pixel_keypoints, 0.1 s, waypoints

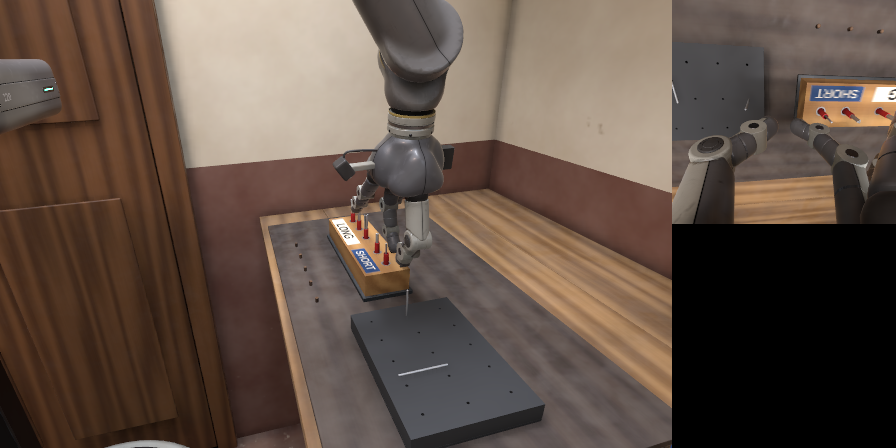R 96 33 597, 0 86 50, -25 -49 84, 13, tips 0 -19 176, 30 122 160, 0 17 178, -30 122 160. Camera 397, -3 -92 -40

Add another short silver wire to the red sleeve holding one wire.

R576448448573571449563550458t500500500i500502498m500500500r500503497
